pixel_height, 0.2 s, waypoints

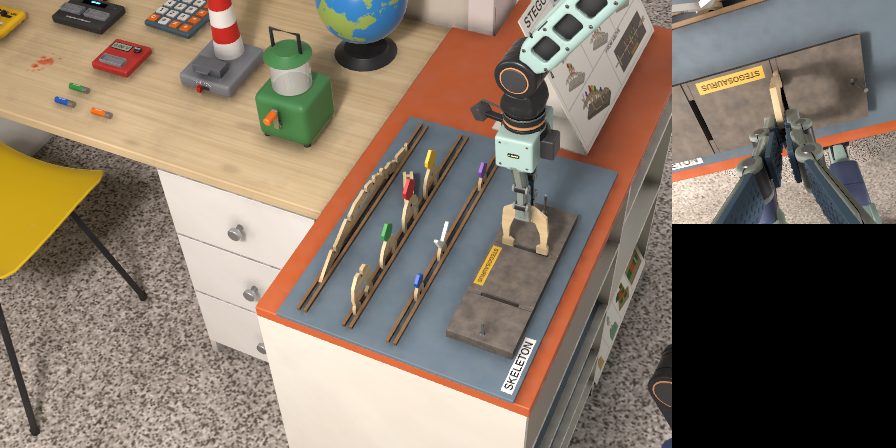R 206 1150 1088, 6 100 -3, 46 0 89, 5. Base. Camera 1277, -7 73 68, 100 9 0

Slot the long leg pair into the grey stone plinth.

R527209124503500506495 B500500500
